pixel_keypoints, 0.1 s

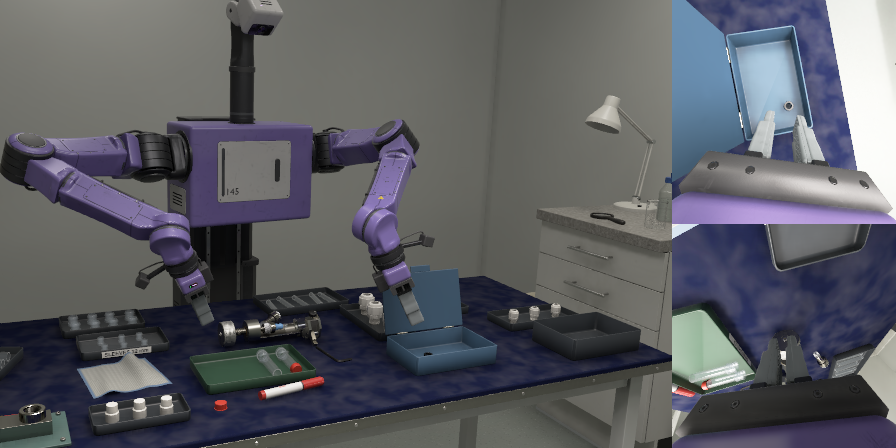R -281 196 1541, 25 84 49, -43 -36 83, 12. L 161 188 1490, 40 89 23, 8 22 -97, 28. Base. Camera 581, 4 -98 -20

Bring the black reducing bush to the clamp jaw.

R349568500 L560575500585657498581645498 B500500500
